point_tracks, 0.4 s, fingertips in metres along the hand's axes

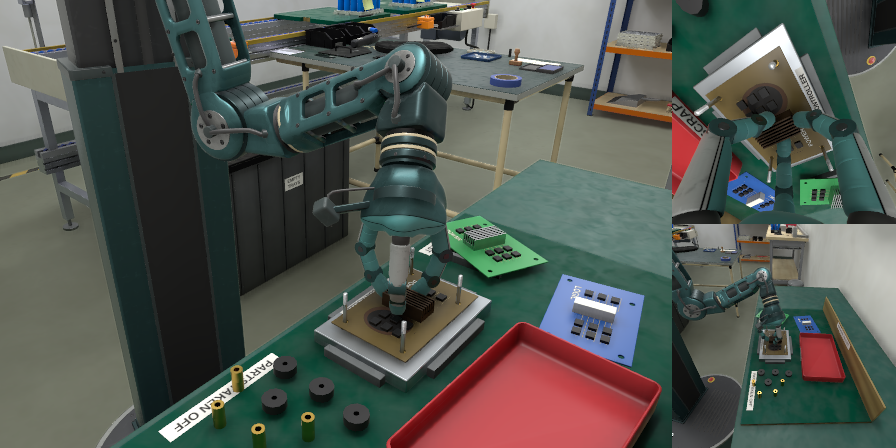R 75 80 659, 0 89 46, 18 -45 87, 27, tips 0 -21 152, 18 11 152, -20 12 153. Base. Camera 428, 0 -89 -46
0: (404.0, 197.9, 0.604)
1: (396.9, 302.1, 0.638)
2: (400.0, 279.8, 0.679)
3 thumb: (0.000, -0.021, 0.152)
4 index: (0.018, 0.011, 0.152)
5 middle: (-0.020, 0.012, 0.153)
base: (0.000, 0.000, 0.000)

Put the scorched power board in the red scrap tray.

0: (405.7, 178.0, 0.594)
1: (398.8, 281.4, 0.634)
2: (400.9, 266.6, 0.662)
3 thumb: (0.000, -0.006, 0.145)
4 index: (0.002, 0.001, 0.143)
5 middle: (-0.001, 0.000, 0.142)
